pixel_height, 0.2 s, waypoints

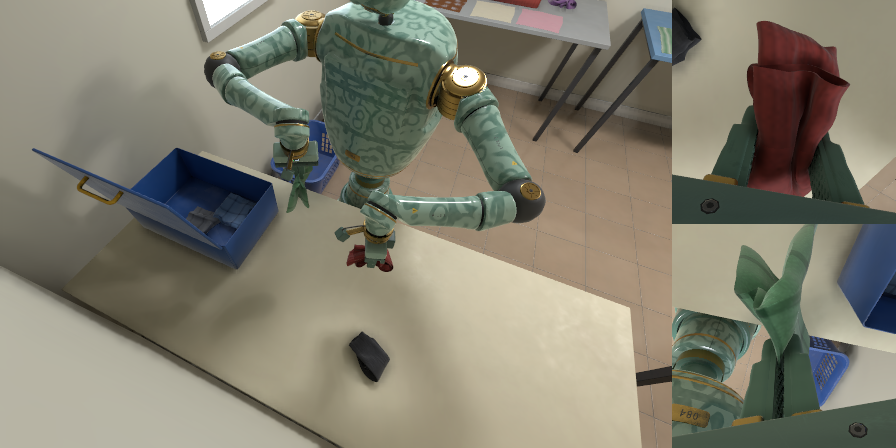R -96 648 608, -2 98 20, -100 0 -8, 3. L 103 727 387, 0 100 1, 8 0 100, 33. Base. Camera 960, 1 83 56, 100 -1 0

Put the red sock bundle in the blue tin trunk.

R298173312500500500497 L370256233500500500499 B501498498
